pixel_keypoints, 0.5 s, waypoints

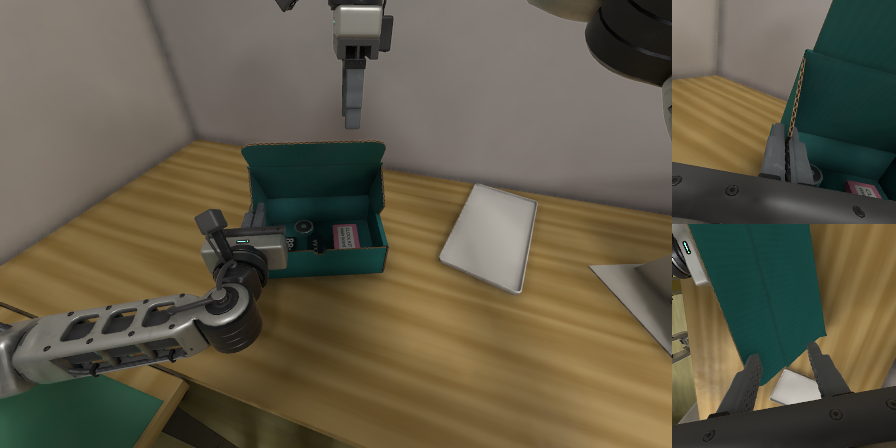R 21 -161 391, -1 79 61, -5 -61 79, 50. L -137 -23 470, -8 -62 78, 100 -6 5, 2. Base. Head -4 43. Camera 1242, 0 -73 -68

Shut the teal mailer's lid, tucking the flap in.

R496212554498368550495345543 L409554501426480502417481502 B500500500
